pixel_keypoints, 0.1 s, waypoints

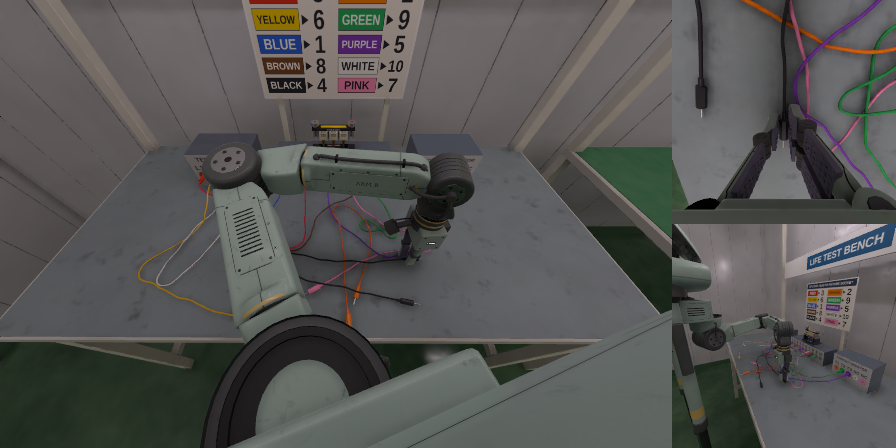R 185 80 563, 0 62 79, -7 -78 62, 11. Base. Head -18 52. Camera 525, 0 -62 -79

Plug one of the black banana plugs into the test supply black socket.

R585484444571538460569527449 B500500500 E501500
